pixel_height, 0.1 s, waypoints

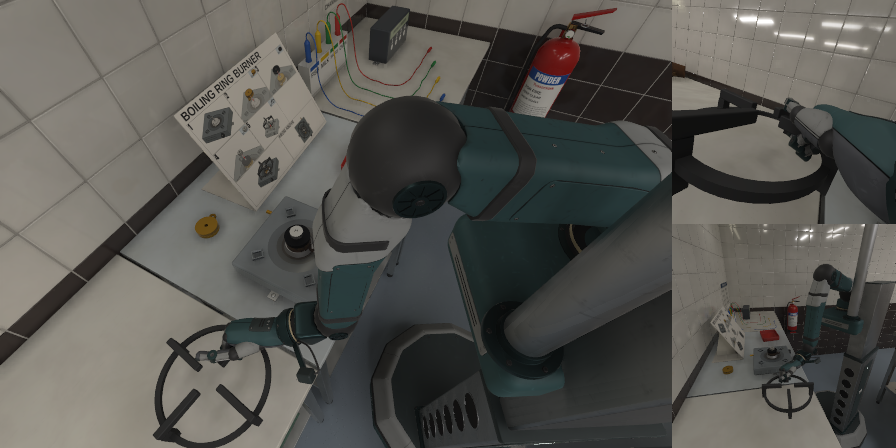R -218 650 144, -51 78 -37, -85 -42 31, 0, tips 54 100 78, 23 43 58, 5 45 63. Base. Camera 705, -2 81 58, 100 3 0

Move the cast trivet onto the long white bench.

R228363058499500500500t500500500i500502497m501503495 B500500500
